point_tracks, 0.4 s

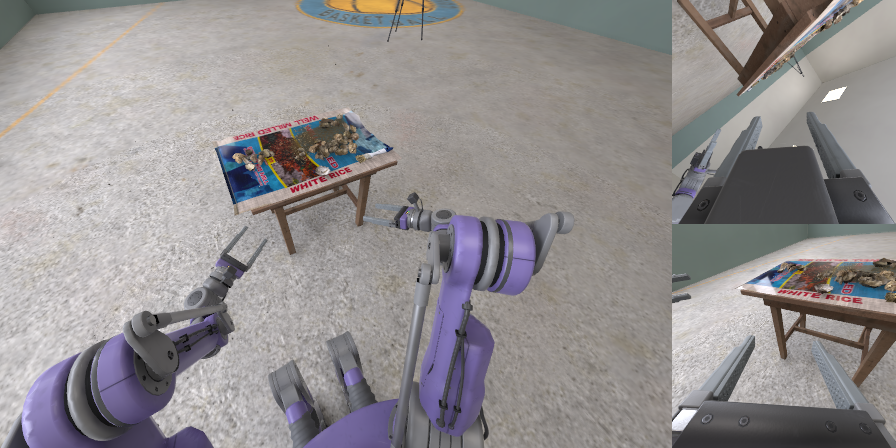R 133 -42 822, -79 -17 59, 57 -53 62, 80. L -270 40 753, 38 -74 55, -79 -57 -23, 63. Camera 722, 0 -59 -81
0: (404.4, 216.4, 0.752)
1: (365.2, 218.5, 0.791)
2: (378.4, 204.6, 0.853)
10: (230.2, 266.0, 0.687)
11: (242.2, 228.1, 0.744)
12: (264.1, 242.2, 0.763)

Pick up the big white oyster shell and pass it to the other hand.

0: (382.2, 195.2, 0.777)
1: (347.4, 199.4, 0.837)
2: (364.1, 188.1, 0.891)
10: (236.5, 251.3, 0.705)
11: (254.7, 216.6, 0.756)
12: (270.5, 233.2, 0.785)
